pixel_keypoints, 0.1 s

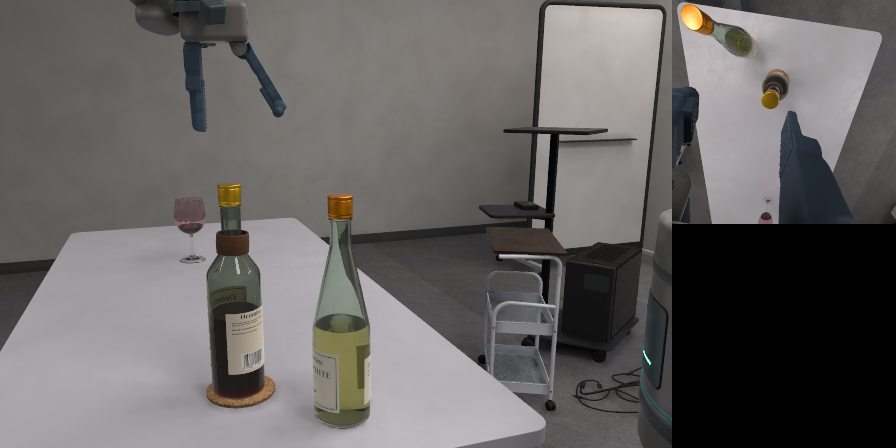R -171 -134 768, 1 98 21, -99 4 -13, 88. Camera 417, -1 -98 -21

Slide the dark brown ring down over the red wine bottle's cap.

done
